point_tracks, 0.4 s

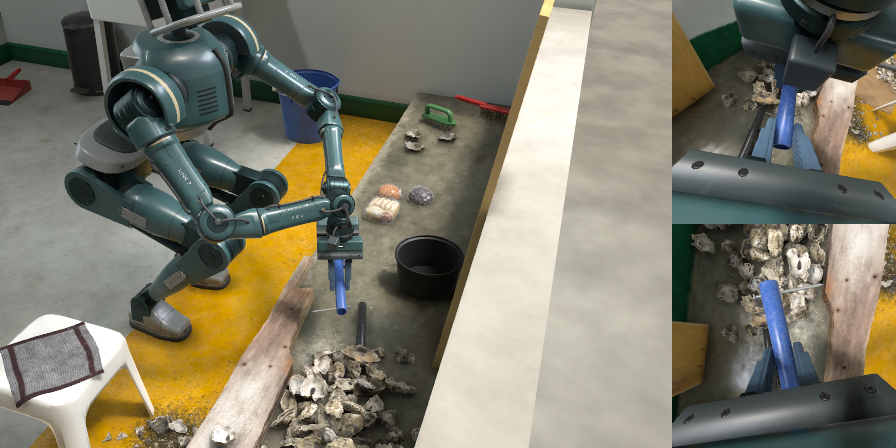R 9 152 1734, 0 97 24, -100 1 -4, 27. L 6 102 1807, 2 94 -33, -100 1 -4, 23. Camera 1453, 2 -83 -55
0: (338.8, 237.6, 1.704)
1: (348.1, 283.9, 1.735)
2: (329.4, 284.2, 1.733)
10: (336.4, 218.7, 1.847)
11: (329.0, 262.2, 1.806)
12: (345.7, 262.1, 1.808)

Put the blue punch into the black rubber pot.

0: (338.7, 237.6, 1.704)
1: (351.6, 283.8, 1.735)
2: (325.8, 284.2, 1.732)
10: (336.3, 218.7, 1.847)
11: (333.5, 262.2, 1.806)
12: (341.2, 262.1, 1.807)
